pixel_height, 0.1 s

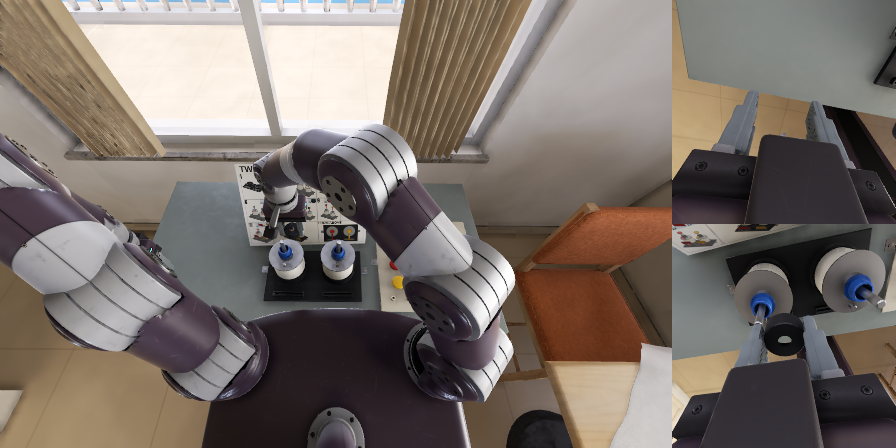R -116 612 363, 2 100 0, 100 -2 0, 41. L -463 651 264, 1 100 -1, 100 -1 2, 54. Base. Head 0 58. Camera 865, 0 85 53, 100 0 0

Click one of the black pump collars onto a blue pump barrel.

R279226256500500501490 L156269214500500500500 B500500500
